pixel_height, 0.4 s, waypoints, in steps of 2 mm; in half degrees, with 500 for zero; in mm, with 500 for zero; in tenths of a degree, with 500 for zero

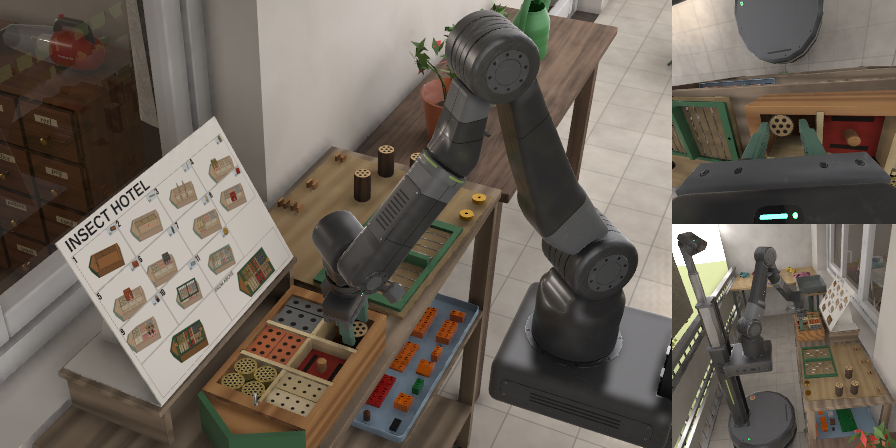R 30 1070 1209, 10 97 22, -44 24 -87, 42. Base. Camera 1995, 0 58 82, 100 0 0

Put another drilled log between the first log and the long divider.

R354322466500500500500 B500500500
